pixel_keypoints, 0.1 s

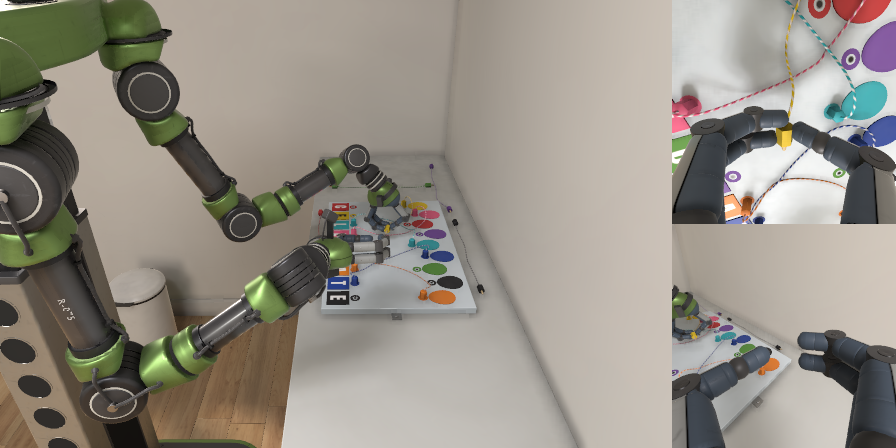R 85 33 963, 84 -19 51, 54 17 -82, 25, tips 0 -22 129, 12 21 130, -12 21 131. L 150 15 1398, 16 83 54, 92 6 -38, 6, tips 0 15 129, 12 -4 130, -12 -13 130. Base. Camera 1629, -3 -87 -50

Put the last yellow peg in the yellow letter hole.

R491543500534520502550528497t500500500i500500500m500500500 L539443506552493509546492509t500496498i500502499m500503499
